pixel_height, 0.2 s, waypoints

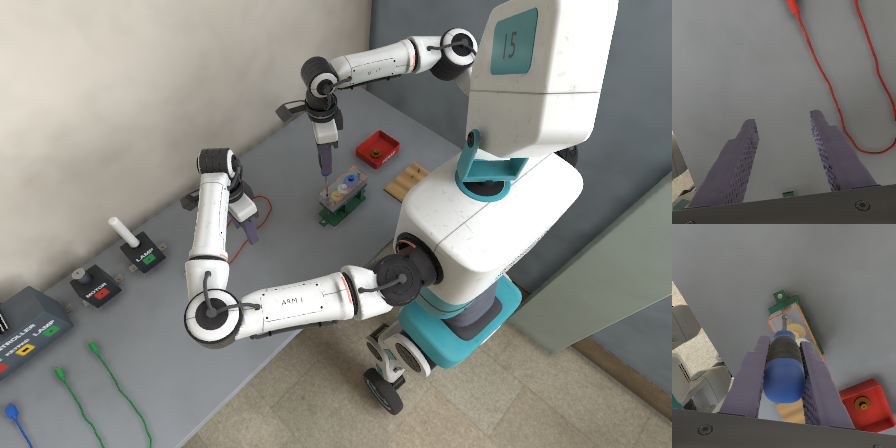R -38 745 644, 1 100 0, -20 1 98, 29. L -241 822 491, 0 100 1, -67 0 74, 54. Base. Camera 1006, -1 85 53, 100 2 0

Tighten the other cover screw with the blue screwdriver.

R325163261500445500471 L245230184 B500500500
